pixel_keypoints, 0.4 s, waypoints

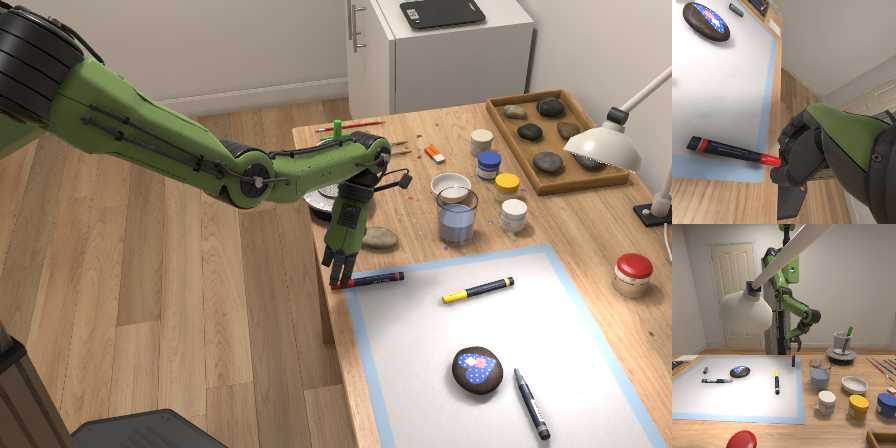R 13 84 1318, -17 71 69, -23 65 -72, 39, tips 15 20 124, 24 74 125, 6 74 125, -10 40 66. Camera 980, -5 -75 -66

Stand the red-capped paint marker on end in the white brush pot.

R514520511508567511503598517t500502500i500496500m500496500r500500499
